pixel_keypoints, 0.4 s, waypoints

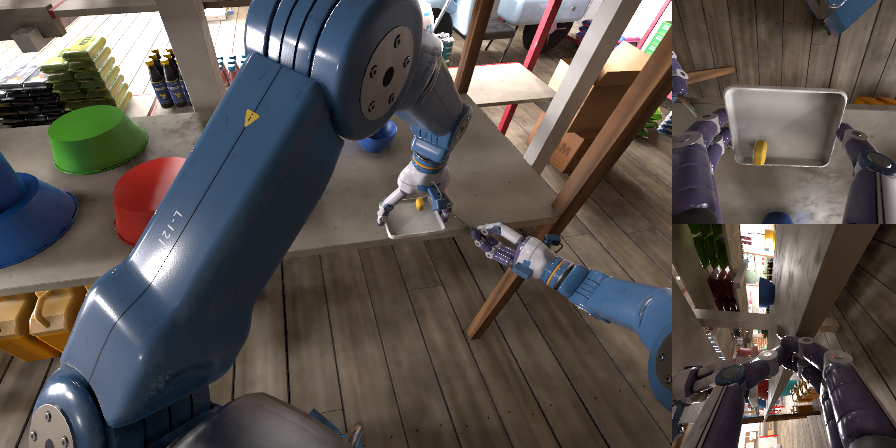R 321 15 724, -61 -47 64, 22 67 71, 0, tips 0 -2 143, 12 5 146, -12 4 145. L 162 -17 691, 0 61 79, -99 11 -9, 115, tips 0 66 146, 12 -66 147, -12 -66 148. Camera 1289, -1 -67 -75

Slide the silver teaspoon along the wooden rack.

R696559507648502506646514512t500501500i500498499m500498500 L577387544538446553591437550t500487502i500510502m500510502
